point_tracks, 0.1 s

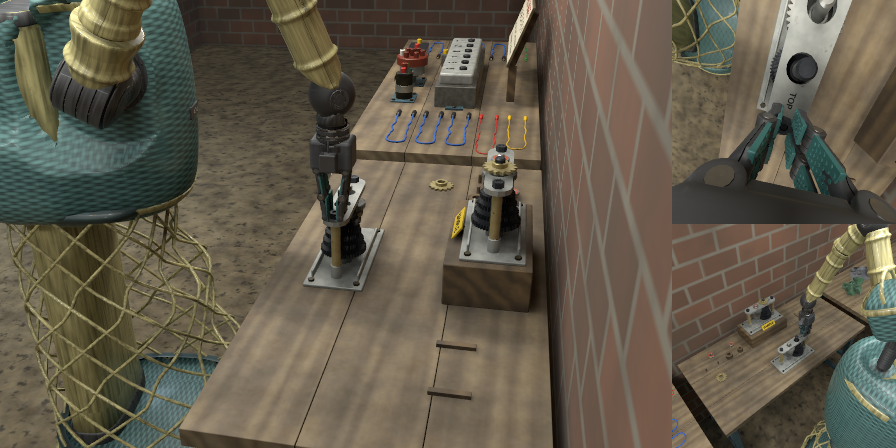R -3 -32 1462, 2 89 45, 97 8 -21, 15. Base. Camera 784, -3 -90 -44
0: (332.2, 149.7, 1.407)
1: (324.9, 206.2, 1.465)
2: (342.3, 207.6, 1.458)
base: (0.000, 0.000, 0.000)

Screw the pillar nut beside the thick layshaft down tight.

0: (332.1, 149.6, 1.411)
1: (328.7, 205.2, 1.471)
2: (336.6, 208.0, 1.460)
